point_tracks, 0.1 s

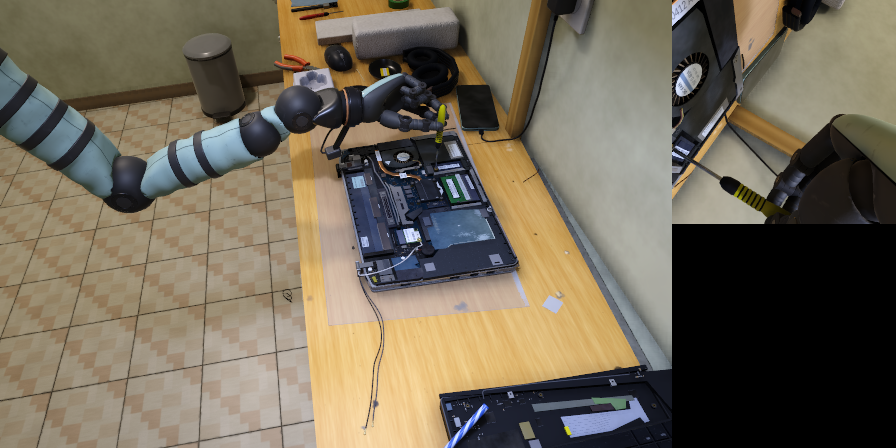R 173 -173 816, 90 38 -22, 43 -67 60, 4, tips 15 36 124, 21 55 125, 5 55 125, -12 43 56, -28 40 51. Base. Camera 610, -8 -68 -73
0: (372.2, 98.0, 0.842)
1: (434.8, 125.0, 0.808)
2: (439.1, 117.3, 0.823)
3: (0.015, 0.036, 0.124)
4: (0.021, 0.055, 0.125)
5: (0.005, 0.055, 0.125)
6: (-0.012, 0.043, 0.056)
7: (-0.028, 0.040, 0.051)
base: (0.000, 0.000, 0.000)

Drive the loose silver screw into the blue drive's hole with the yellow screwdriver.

0: (377.1, 93.2, 0.857)
1: (433.3, 125.6, 0.814)
2: (438.8, 119.7, 0.825)
3: (0.020, 0.068, 0.108)
4: (0.019, 0.036, 0.116)
5: (0.005, 0.039, 0.115)
6: (-0.012, 0.043, 0.057)
